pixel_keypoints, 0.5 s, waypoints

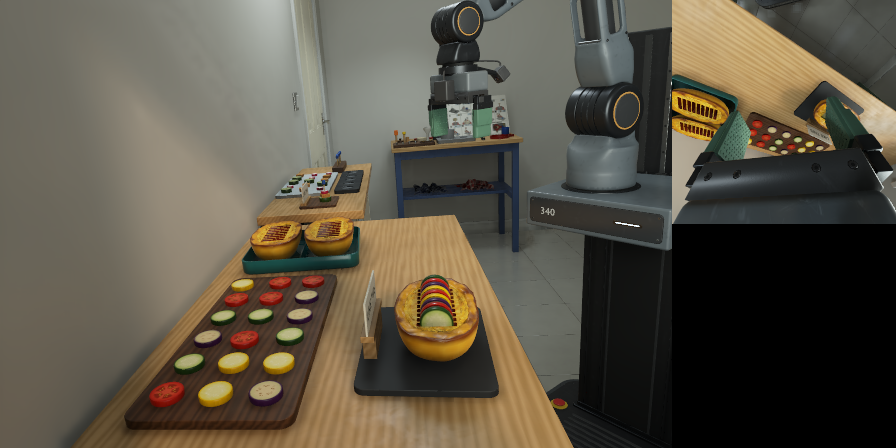R 235 -179 941, 9 96 27, 56 17 -81, 94. Base. Camera 1253, -10 -96 -27

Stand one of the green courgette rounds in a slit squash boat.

R619261498599359498645360498 B612500499
